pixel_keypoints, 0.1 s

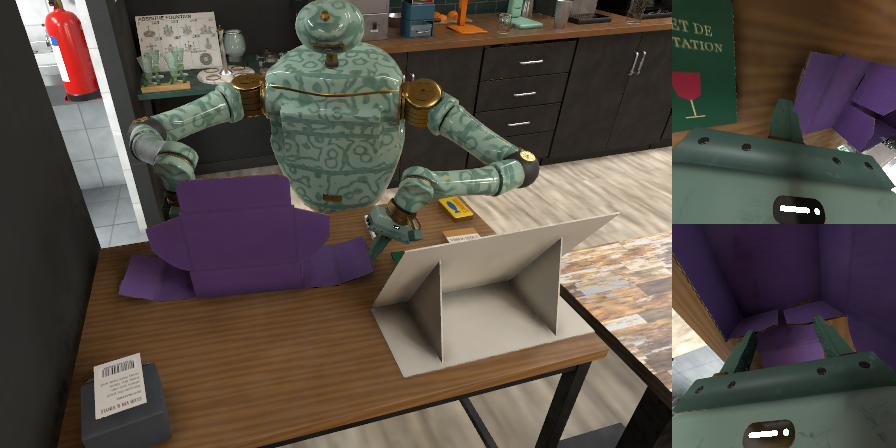R -327 51 1105, 1 85 53, 13 52 -84, 78. L 88 76 1184, -46 77 44, -88 -32 -34, 0. Base. Camera 739, -1 -83 -55

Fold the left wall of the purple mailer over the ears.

R348471503360520507355560503 L555481491526536491533540491
